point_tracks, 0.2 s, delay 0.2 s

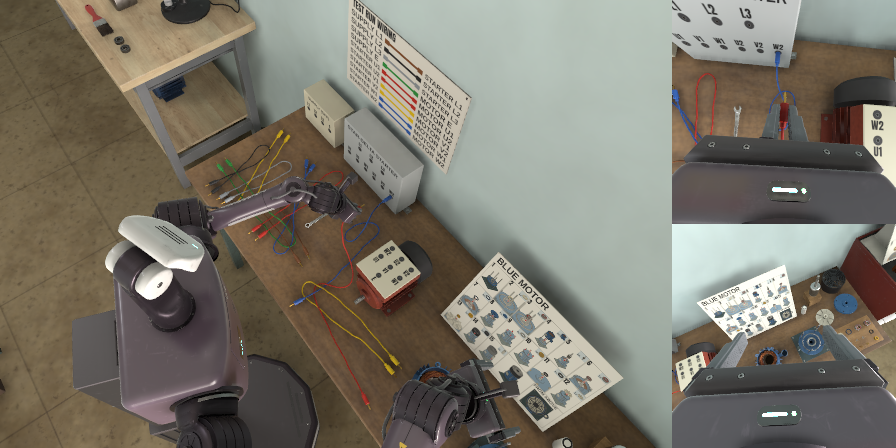R 306 326 955, 65 20 73, 26 84 -47, 110. L 60 -46 1543, 47 10 88, 59 70 -39, 11. Base. Camera 1520, 0 -49 -87
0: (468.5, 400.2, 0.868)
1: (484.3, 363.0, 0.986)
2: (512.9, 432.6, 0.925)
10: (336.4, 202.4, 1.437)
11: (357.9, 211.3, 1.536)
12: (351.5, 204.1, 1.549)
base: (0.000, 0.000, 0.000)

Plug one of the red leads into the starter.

0: (468.5, 400.2, 0.868)
1: (484.3, 363.0, 0.986)
2: (512.9, 432.7, 0.925)
10: (337.4, 187.0, 1.521)
11: (356.8, 195.2, 1.622)
12: (352.9, 190.8, 1.630)
